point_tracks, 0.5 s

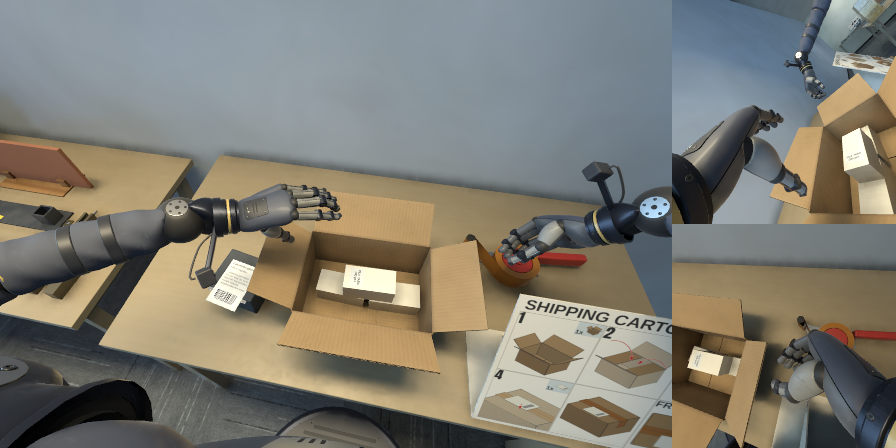R 344 59 603, -69 63 36, 16 -34 92, 26, tips 15 26 125, 21 67 125, 4 67 125, -12 68 122, -27 70 109. L -47 5 583, 60 21 78, -77 42 48, 96, tips 15 12 123, 21 -106 124, 4 -106 126, -13 -107 122, -27 -102 103. Base. Head 12 53. Camera 733, 0 -61 -80
0: (568.3, 213.9, 0.560)
1: (514.3, 258.4, 0.582)
2: (505.7, 248.2, 0.624)
3: (0.015, 0.026, 0.125)
4: (0.021, 0.067, 0.125)
5: (0.004, 0.067, 0.125)
6: (-0.012, 0.068, 0.122)
7: (-0.027, 0.070, 0.109)
10: (260.8, 209.9, 0.490)
11: (288.8, 237.5, 0.611)
12: (333.5, 212.0, 0.556)
13: (0.015, 0.012, 0.123)
14: (0.021, -0.106, 0.124)
15: (0.004, -0.106, 0.126)
16: (-0.013, -0.107, 0.122)
17: (-0.027, -0.102, 0.103)
base: (0.000, 0.000, 0.000)
head: (0.203, 0.919)

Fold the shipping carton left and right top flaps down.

0: (568.2, 214.1, 0.561)
1: (514.2, 258.5, 0.582)
2: (505.7, 248.4, 0.625)
4: (0.022, 0.068, 0.126)
5: (0.004, 0.068, 0.125)
10: (195.6, 226.4, 0.479)
11: (246.5, 252.6, 0.592)
12: (280.6, 239.1, 0.514)
14: (0.021, -0.105, 0.124)
17: (-0.028, -0.104, 0.102)
